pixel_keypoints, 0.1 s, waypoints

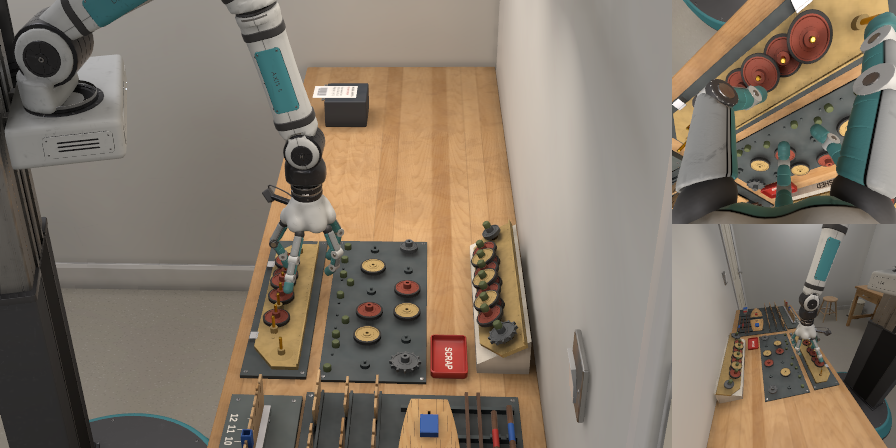R -50 73 1996, 3 85 52, 100 -1 -4, 73, tips 0 -44 147, 108 -35 133, 26 36 146, -26 36 146, -110 -36 132. Base. Camera 1173, -4 -85 -52

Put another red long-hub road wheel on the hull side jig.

R498476498475555498525555498t500500500i504499497m500500500r500500500l498499498 B499501500
